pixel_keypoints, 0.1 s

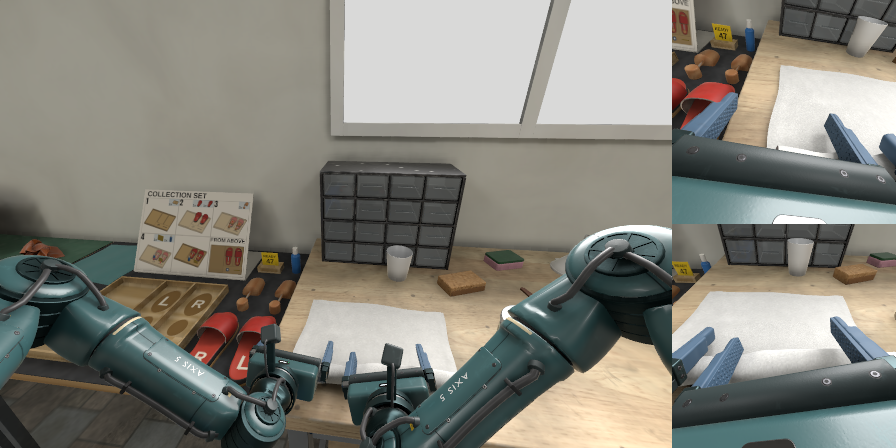R 90 239 481, 15 -10 98, 97 -20 -16, 110. L -72 238 538, 14 -8 99, 98 15 -13, 110. Base. Camera 466, 0 -92 -40

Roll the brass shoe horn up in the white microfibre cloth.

R551766545513700534585687534 L447719544497678537434655532 B500500500
